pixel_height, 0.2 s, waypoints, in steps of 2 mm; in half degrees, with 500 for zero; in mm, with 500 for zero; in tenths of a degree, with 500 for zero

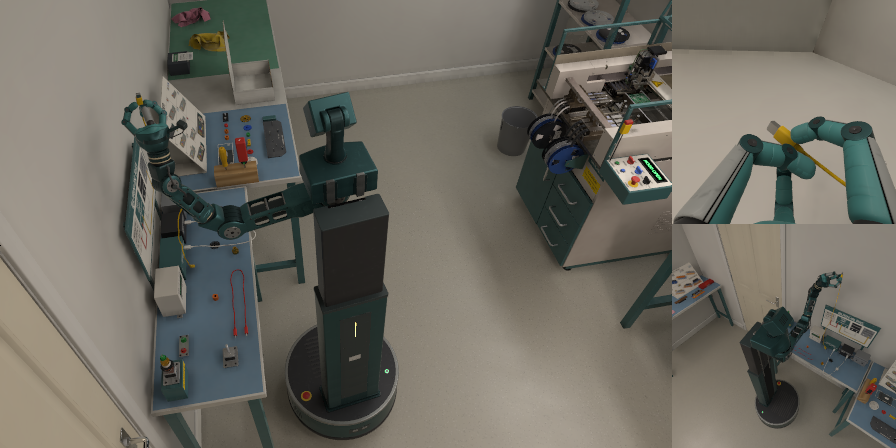R -562 911 1263, -37 -53 77, -33 84 43, 23, tips 0 24 112, 15 9 135, -16 9 136. Base. Camera 2606, -1 75 66, 100 1 0

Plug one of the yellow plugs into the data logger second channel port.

R138099847500500500497t500500500i470486464m531485462 B500500500
